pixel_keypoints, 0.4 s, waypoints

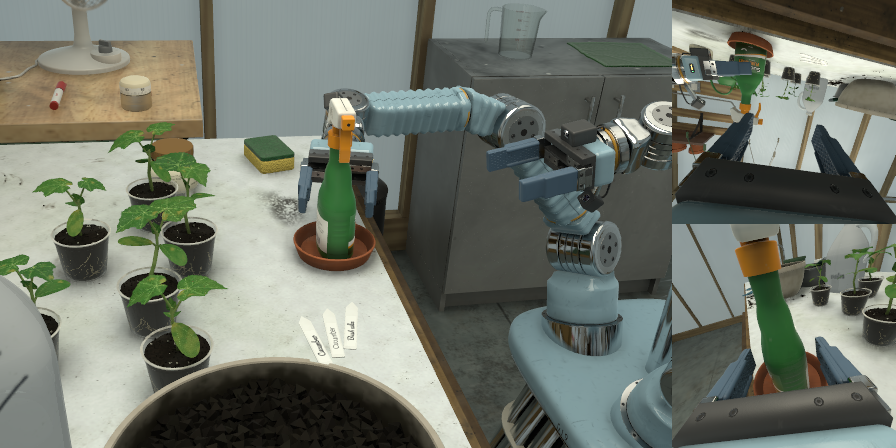R 0 -30 1068, -7 66 -75, -100 -7 3, 84. L 230 -66 983, -95 25 -18, 28 47 -84, 82. Camera 1419, 5 -88 -48

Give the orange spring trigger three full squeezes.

R508355545537426550469419549 L755395500692450500656402500
